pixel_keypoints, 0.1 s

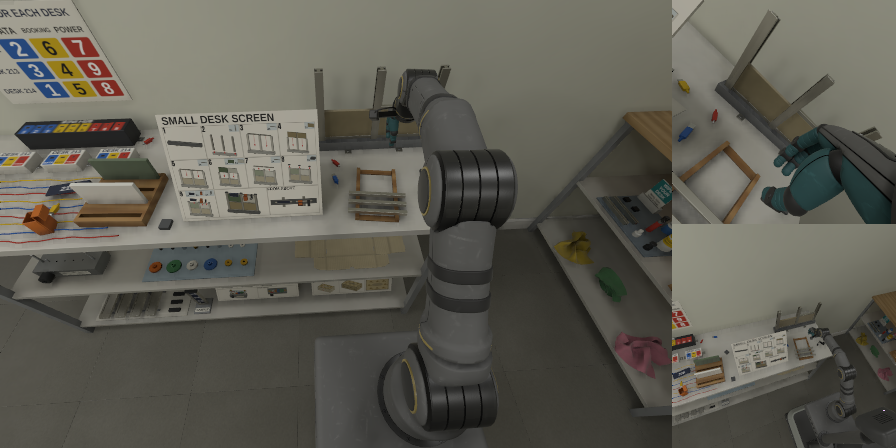R 146 -227 755, 0 61 79, 4 -79 61, 24, tips 13 21 104, 18 58 106, 3 58 106. Base. Camera 694, 0 -59 -81

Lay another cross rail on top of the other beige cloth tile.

R559313515552386511551368516t500500500i500501500m500500500
